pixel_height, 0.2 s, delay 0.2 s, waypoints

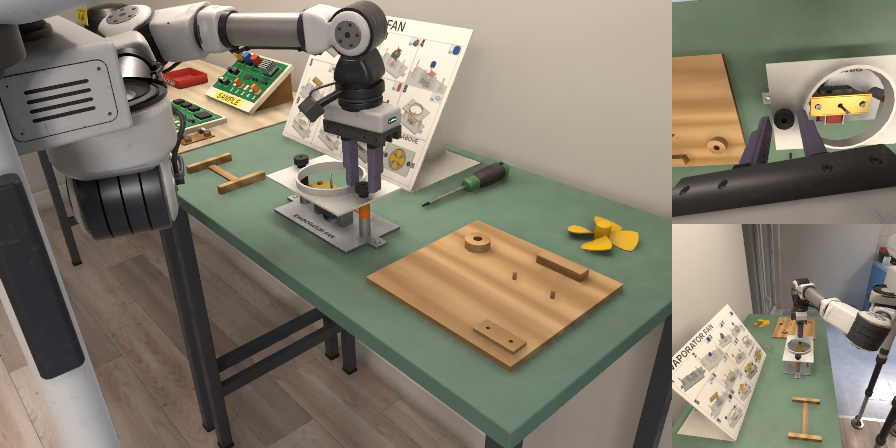R 20 390 840, 0 100 0, -74 0 67, 33. Base. Camera 483, -3 48 88, 100 6 0

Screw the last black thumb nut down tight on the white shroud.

R362179094500393499500 B500499500
